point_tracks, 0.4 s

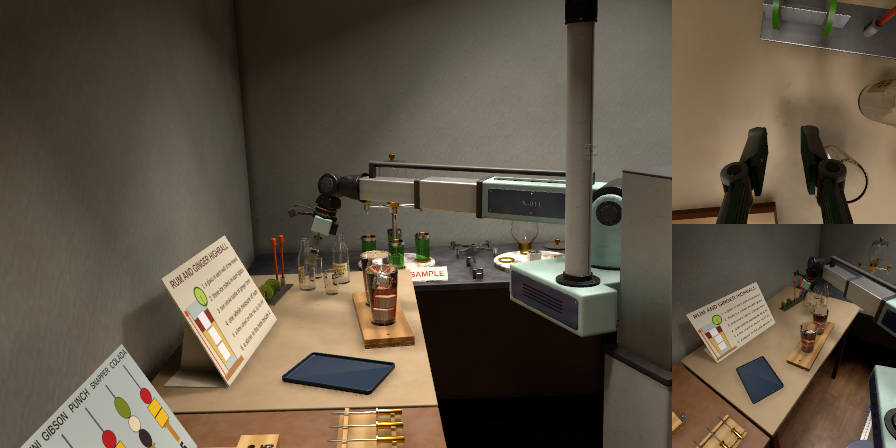R -72 104 1992, -28 94 17, 2 -17 99, 26. Base. Camera 614, -6 -98 -20
0: (322.1, 219.9, 1.971)
1: (310.2, 260.3, 1.969)
2: (311.1, 256.8, 2.014)
base: (0.000, 0.000, 0.000)

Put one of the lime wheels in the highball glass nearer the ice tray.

0: (274.9, 218.6, 1.957)
1: (272.4, 260.9, 1.958)
2: (276.3, 257.1, 2.003)
